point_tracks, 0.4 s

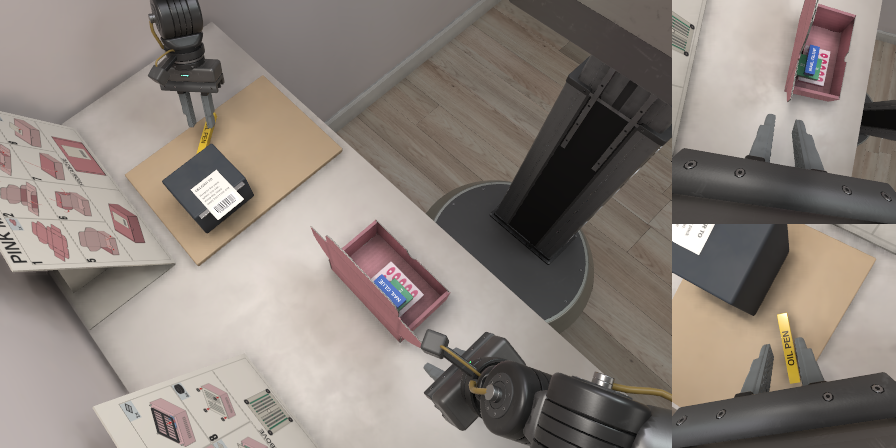R -272 -209 983, 2 75 66, -99 -8 11, 29. L 147 194 678, -21 8 98, 75 -63 21, 23. Base. Camera 864, -7 -40 -91
0: (187.0, 61.9, 0.903)
1: (211.7, 120.1, 0.980)
2: (188.5, 118.8, 0.986)
10: (484.1, 383.4, 0.561)
11: (451.3, 351.8, 0.682)
12: (429.5, 373.0, 0.673)
base: (0.000, 0.000, 0.000)

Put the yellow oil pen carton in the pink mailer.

0: (193.3, 73.7, 0.937)
1: (216.1, 129.0, 1.015)
2: (194.0, 127.3, 1.020)
10: (483.8, 383.4, 0.561)
11: (451.0, 351.7, 0.683)
12: (429.2, 372.8, 0.674)
